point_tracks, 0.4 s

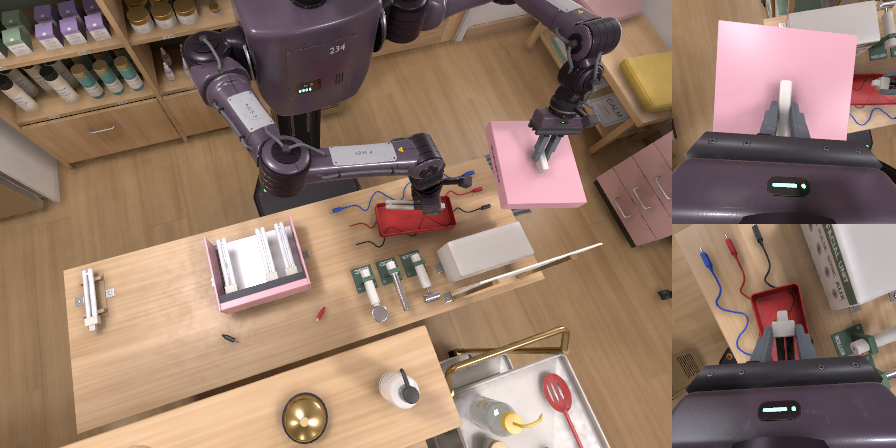R 270 -53 1017, 33 31 89, -2 94 -33, 31. L 531 -176 951, -3 73 68, -100 2 -7, 16. Base. Camera 1035, 5 -33 -94
0: (428.0, 186.3, 0.910)
1: (431.9, 195.3, 1.025)
2: (433.2, 212.4, 1.009)
10: (561.0, 111.5, 0.869)
11: (533.6, 155.0, 0.950)
12: (546.9, 154.8, 0.953)
base: (0.000, 0.000, 0.000)

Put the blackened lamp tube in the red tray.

0: (432.0, 186.6, 0.921)
1: (436.0, 200.2, 1.031)
2: (436.8, 206.8, 1.024)
10: (560.8, 111.1, 0.867)
11: (536.6, 154.8, 0.948)
12: (544.2, 154.6, 0.950)
